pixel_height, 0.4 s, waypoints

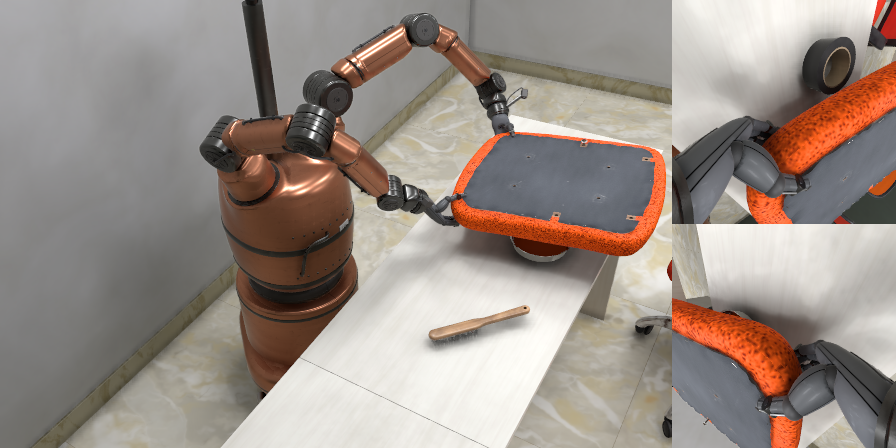R 250 1113 1451, 94 -9 33, 13 99 -9, 56, tips 14 8 105, 18 78 105, 4 75 105, -10 72 102. L 435 1114 1727, 7 -8 -99, -11 -99 7, 56, tips 12 -7 105, 17 -76 105, 3 -76 105, -10 -75 102. Camera 1241, -5 62 78, 100 7 0

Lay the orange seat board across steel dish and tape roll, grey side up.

R472203107497496497485t489539487i500473498m501485498r501493500 L516143106499495498485t495461488i500527497m500515498r501507500
